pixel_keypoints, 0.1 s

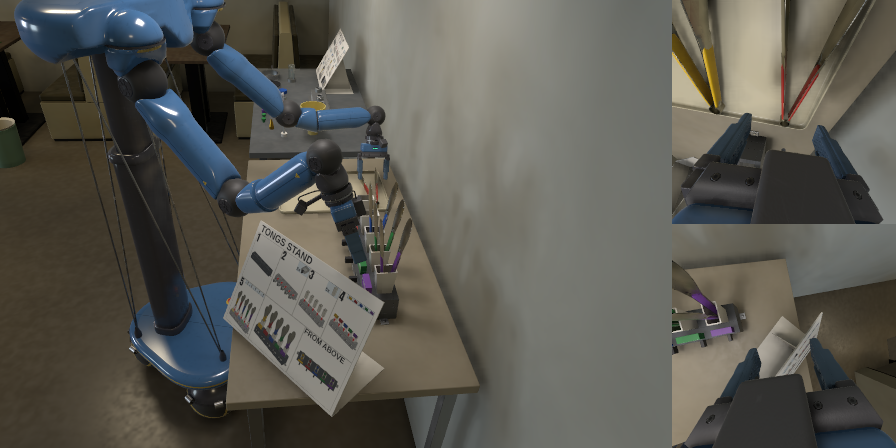R 47 57 1060, 32 88 36, 7 36 -93, 71. L 140 -182 1797, -2 97 26, 99 -1 12, 88. Base. Camera 992, 4 -81 -58

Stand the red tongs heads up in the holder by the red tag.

L537381515549426521522427522 B500500500
